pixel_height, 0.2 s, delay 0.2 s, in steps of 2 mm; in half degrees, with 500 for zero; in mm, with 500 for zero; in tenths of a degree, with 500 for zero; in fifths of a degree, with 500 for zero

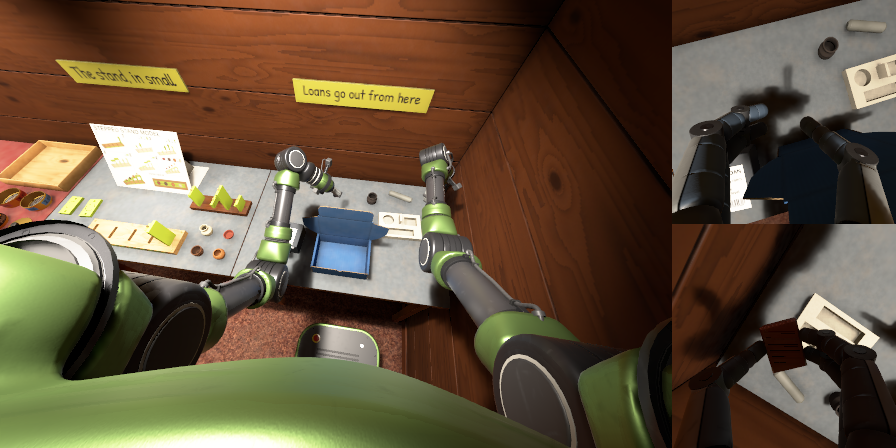R 406 743 540, 13 97 -21, -85 0 -53, 35, tips 0 -27 145, 12 24 146, -12 28 146. L -28 683 531, 19 91 36, 88 0 -47, 35, tips 0 27 145, 12 -26 147, -12 -26 147. Base. Head 8 60. Camera 1725, 0 87 50, 100 0 0

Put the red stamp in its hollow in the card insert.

R431201483500485500485t500514496i500487496m500487496 L328191521500500500501t500500500i500500500m500500500 B500500500
